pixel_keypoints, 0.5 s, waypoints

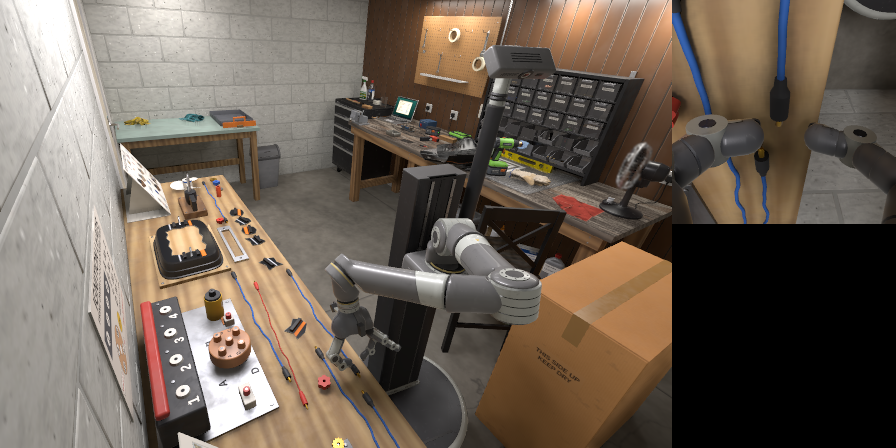R 58 393 992, 13 95 29, 88 -25 41, 28, tips 0 -27 158, 30 122 159, 0 25 160, -30 122 159. Base. Camera 867, 5 -87 -49

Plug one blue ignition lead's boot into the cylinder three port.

R513664519510723515527711519t500500501i500504496m500500500r500504496 B500500500
